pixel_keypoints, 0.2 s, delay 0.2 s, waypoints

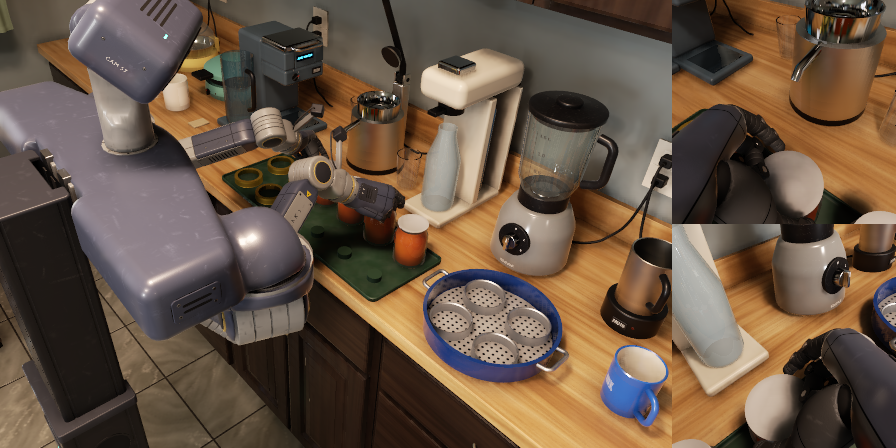R 101 -48 1303, 18 20 96, 96 17 -21, 46, tips 15 5 124, 15 88 125, 6 44 72, -10 40 64, -21 39 58. L -24 -144 1426, 55 64 54, 8 60 -79, 46, tips 15 -4 124, 15 -87 125, 6 -44 72, -10 -40 64, -21 -39 58. Base. Camera 841, 2 -80 -60

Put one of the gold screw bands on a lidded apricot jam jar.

R538445500528461500561470499t500494500i500506500m500500502r500500501l500500501 L461357500490423496488398504t500508500i500488500m500500501r500500501l500500502 B500500500
